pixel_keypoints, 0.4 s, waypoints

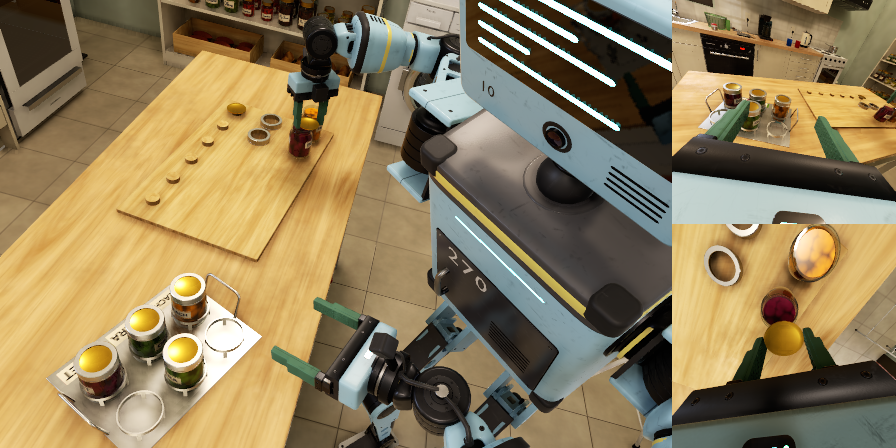R -66 -252 1176, -15 71 69, 88 -22 42, 52. L -48 149 679, -85 -34 40, 52 -54 66, 92. Base. Camera 786, 16 -70 -70

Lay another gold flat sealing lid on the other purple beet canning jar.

R472276522455344522478339519 L540714500 B500500500
